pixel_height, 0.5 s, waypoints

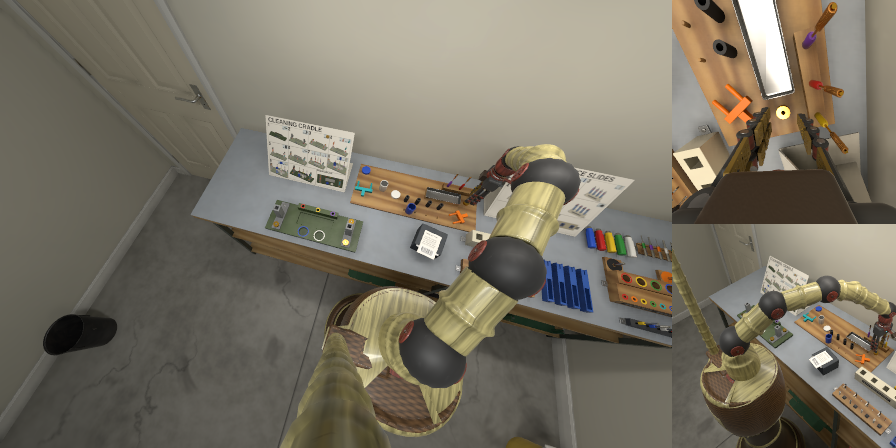R 650 936 534, -1 100 -1, 46 1 89, 43. Base. Camera 1016, 0 92 39, 100 0 0

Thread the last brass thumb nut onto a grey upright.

R467201034501500500474 B500500500
